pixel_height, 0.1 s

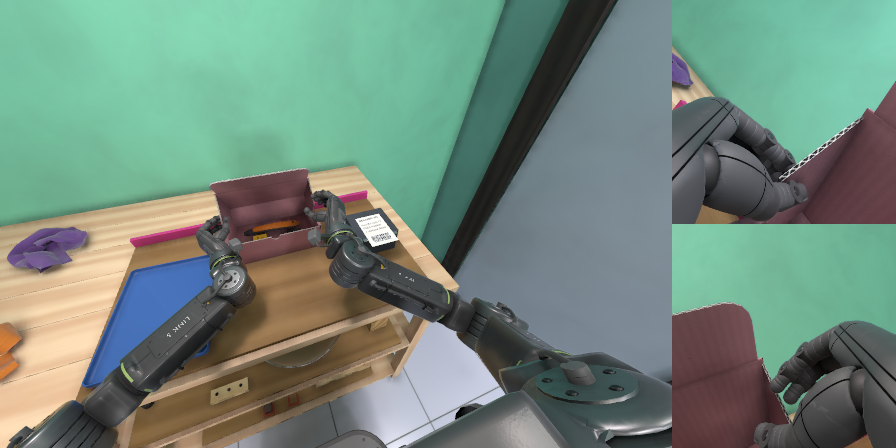R -60 342 453, -73 28 63, 47 -46 75, 24, tips 12 21 104, 18 58 105, 3 58 105, -10 58 102, -23 60 92. L -289 386 443, 5 2 100, 99 16 -6, 0, tips 13 -33 104, 17 -46 105, 4 -45 106, -11 -43 102, -23 -40 92. Base. Camera 525, 0 67 74, 100 0 0

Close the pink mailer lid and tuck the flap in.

R300190236513484457501t500500500m500500500r500500500l500500500 L222219137499501500500t501487495i500509497m500507497r500499500l500500500 B500500500
